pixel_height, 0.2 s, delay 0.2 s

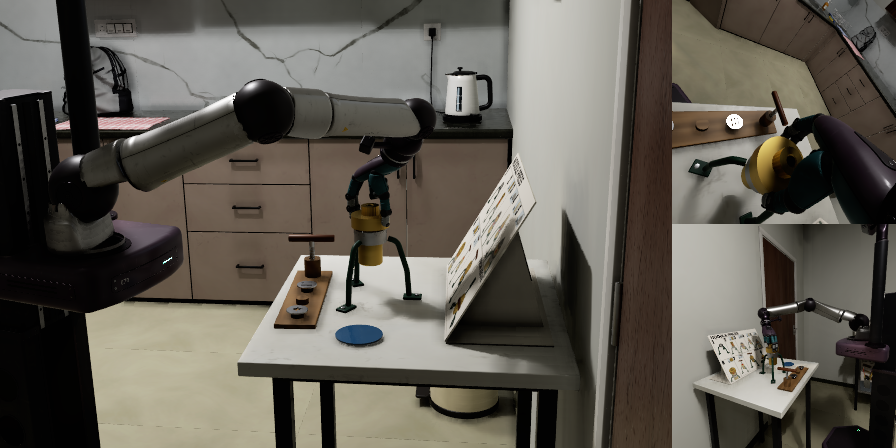R 56 455 1635, 0 100 0, -66 -1 76, 71, tips 15 3 125, 24 89 126, 6 89 125, -10 43 56, -22 41 51. Base. Camera 630, -1 28 96, 100 3 0

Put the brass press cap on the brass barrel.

R369219167500541500485t501524499i499488500m500488499r500500500l501499500 B500500500
